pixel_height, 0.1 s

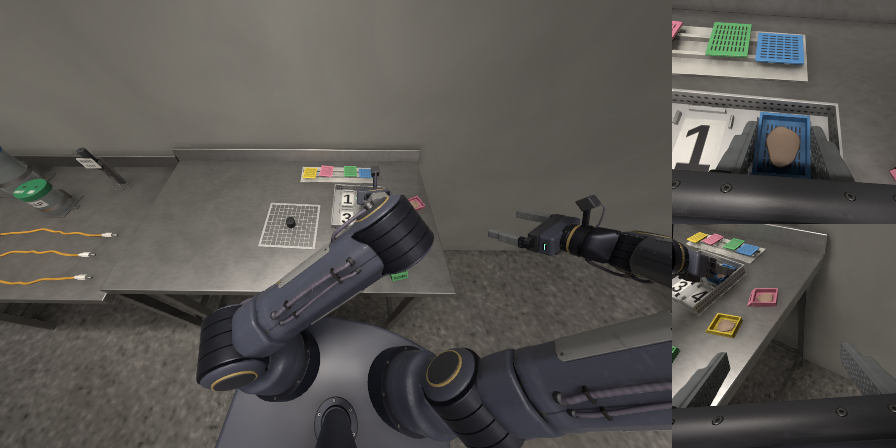R 464 497 347, -42 57 70, 86 0 52, 110. L 129 628 574, 5 67 74, 100 0 -7, 51. Base. Camera 656, 0 82 57, 100 0 0

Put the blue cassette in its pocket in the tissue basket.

R507223159 L370194028500500500512
